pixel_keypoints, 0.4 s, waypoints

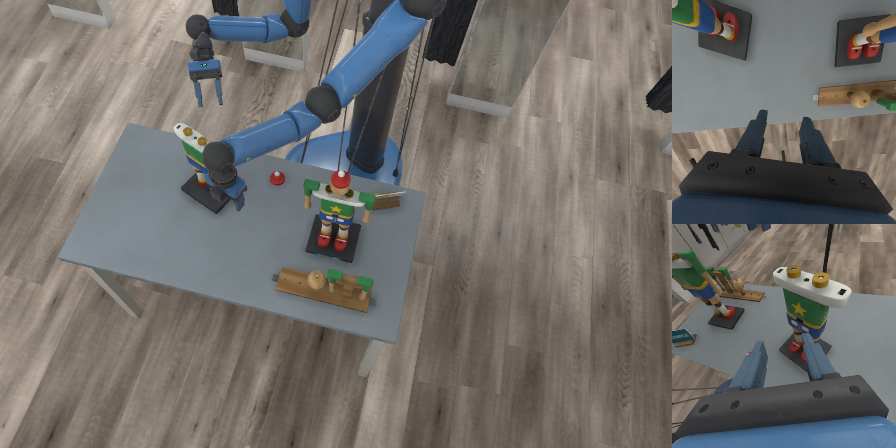R -389 -378 1658, 13 98 14, -98 15 -13, 50. L -287 -64 1470, -4 42 91, 86 47 -18, 46. Base. Camera 1637, 5 -45 -89

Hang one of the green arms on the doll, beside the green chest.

R368258500 L422482479438503489414500480 B500500500
